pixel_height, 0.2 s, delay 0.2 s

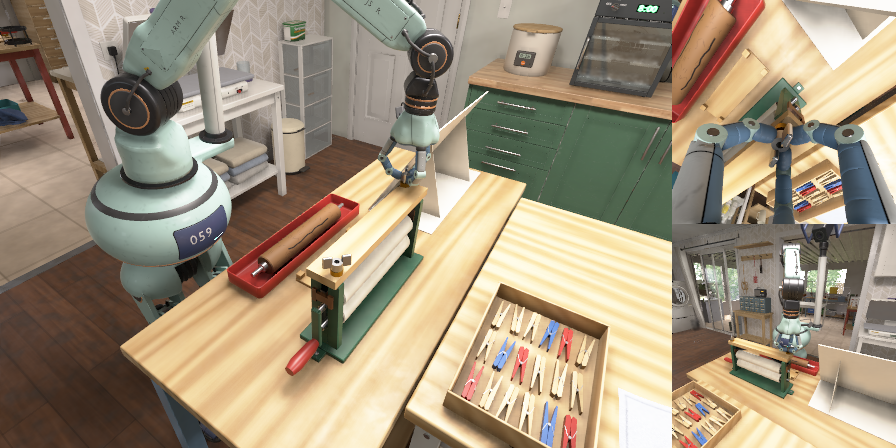R 158 394 713, -4 100 -2, 95 3 -31, 13, tips 0 -17 133, 11 6 132, -13 7 132. Base. Camera 598, 1 58 81, 100 -2 0

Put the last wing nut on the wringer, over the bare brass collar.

R405179204499577500487t500509494i495497497m508492493 B500500500
